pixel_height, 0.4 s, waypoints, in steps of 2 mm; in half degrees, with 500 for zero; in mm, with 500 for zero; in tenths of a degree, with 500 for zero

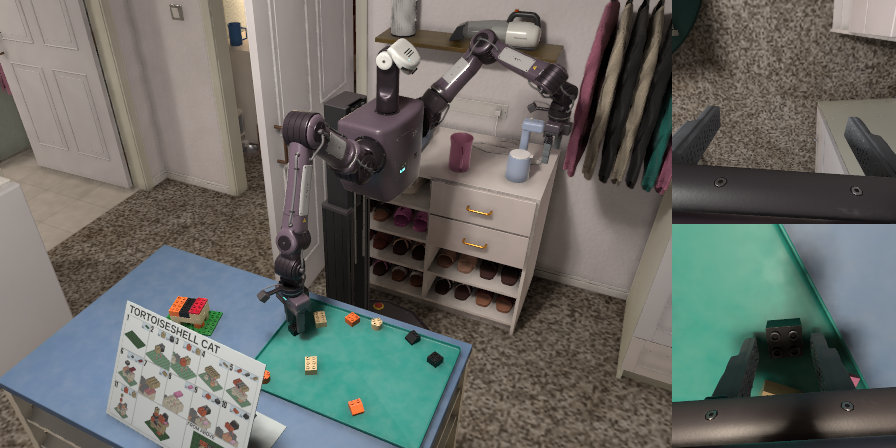R -148 1157 1178, 0 100 0, -60 0 80, 46. L 691 898 1688, 0 100 0, 57 0 82, 110. Base. Camera 2036, -2 57 82, 100 3 0

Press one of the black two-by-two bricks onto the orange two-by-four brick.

R295326432500500500500 L550151569 B500500500
